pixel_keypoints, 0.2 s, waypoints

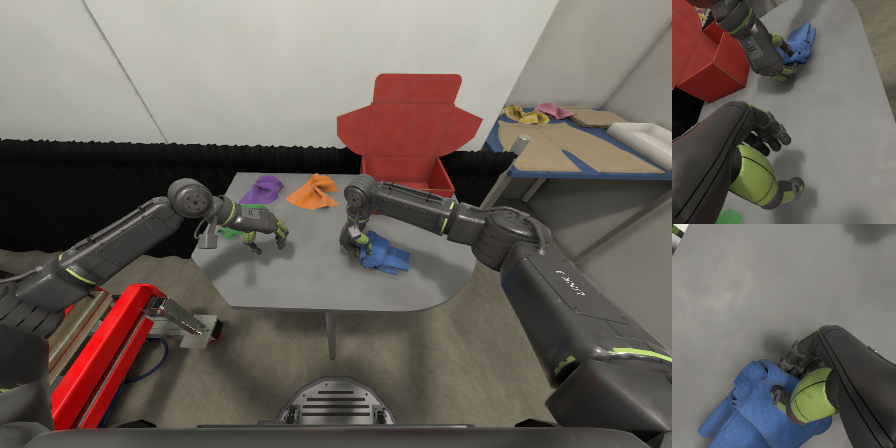R 88 86 672, 59 63 52, -78 28 55, 10, tips 16 38 122, 21 61 124, 4 63 124, -13 62 122, -28 63 109. L -177 62 593, 0 67 74, -93 28 -25, 41, tips 15 -19 124, 21 -75 125, 4 -75 125, -13 -75 122, -28 -77 109. Base. Head 0 48. Camera 1361, 0 -67 -74

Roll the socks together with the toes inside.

R507505501531541505526543497t501510497i499493499m500497500r500499500l500498500 L421486500419539498445527502t500500500i500500500m500500500r500500500l500499500 B500500500
